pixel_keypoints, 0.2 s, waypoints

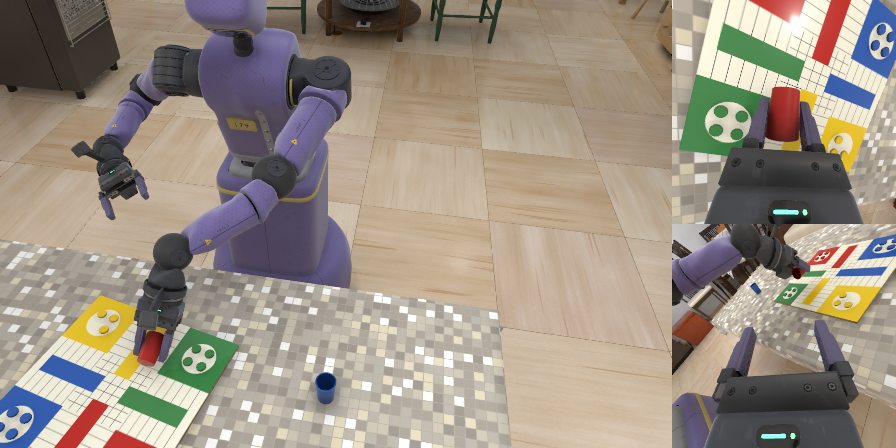R -425 -42 987, 47 69 -55, -84 53 -6, 68. L -316 216 829, -26 95 16, -96 -26 -4, 33. Camera 1252, 2 -73 -68

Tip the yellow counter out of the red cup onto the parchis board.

R279413500310451500273485500 L331590506303683502330694502
